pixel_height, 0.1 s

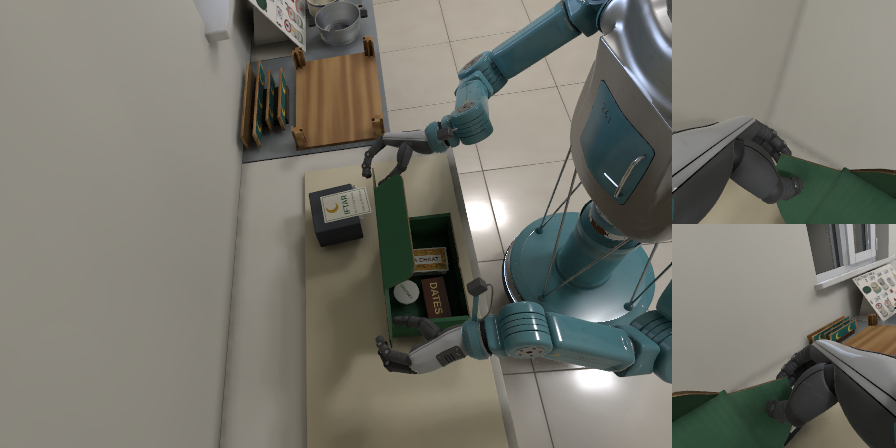R -44 794 573, -62 50 -61, -70 0 71, 29, tips 15 26 124, 21 70 125, 4 70 125. L -30 793 235, -67 50 55, 64 0 77, 31, tips 15 -25 124, 21 -70 125, 4 -71 125. Base. Camera 1001, -14 85 50, 99 16 0

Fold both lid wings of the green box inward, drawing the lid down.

R375176207500500500499t500501500i500499501m500499500 L391331208500500500497t500499500i500502500m500501500 B500500500
